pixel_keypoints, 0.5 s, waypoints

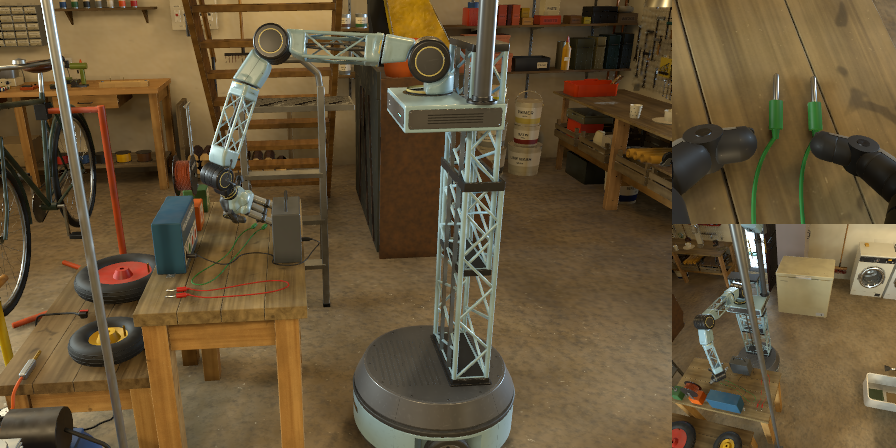R -306 -12 2264, 30 52 80, 94 -3 -33, 40, tips 0 -33 158, 30 125 157, 0 30 160, -30 123 158. Base. Camera 833, -2 -93 -36

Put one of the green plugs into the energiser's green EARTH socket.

R401468502410496500422495501t500501500i500500500m500500500r500502498 B500500500
